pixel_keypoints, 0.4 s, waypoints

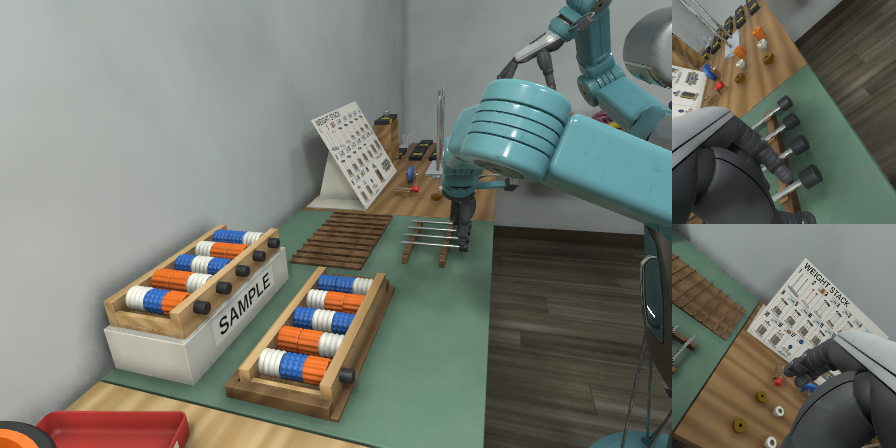R 455 -310 1036, 7 92 37, -88 -12 46, 96, tips 15 -12 123, 21 106 124, 4 106 125. L 265 24 919, 6 93 37, -16 37 -91, 18, tips 15 -24 124, 15 -70 125, 6 -44 74. Base. Camera 447, -7 -93 -37

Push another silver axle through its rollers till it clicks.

R693225500 L630428527629514523626502528t500500500i500500500m500501499 B500500500
